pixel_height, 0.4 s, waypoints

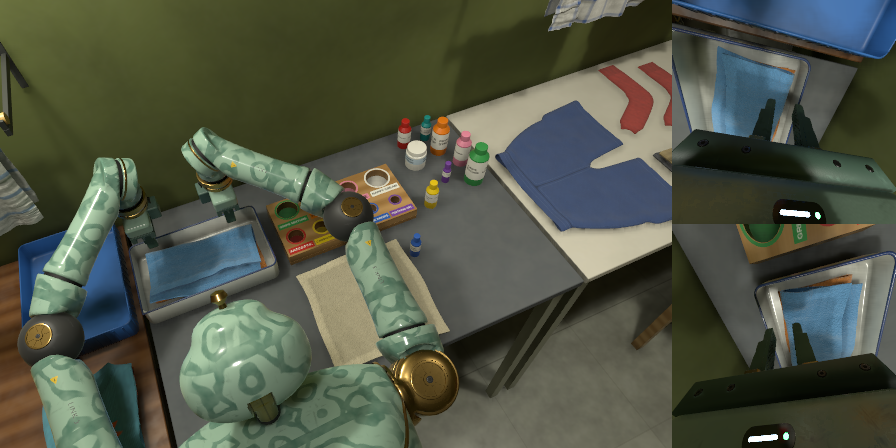R -274 860 693, -4 99 11, 39 12 -91, 25. L -434 859 628, -5 99 11, -38 -12 92, 25. Base. Camera 967, -3 80 60, 100 4 0

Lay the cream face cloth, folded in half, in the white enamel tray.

R251225137487500494500 L170251138488500494500 B500500500
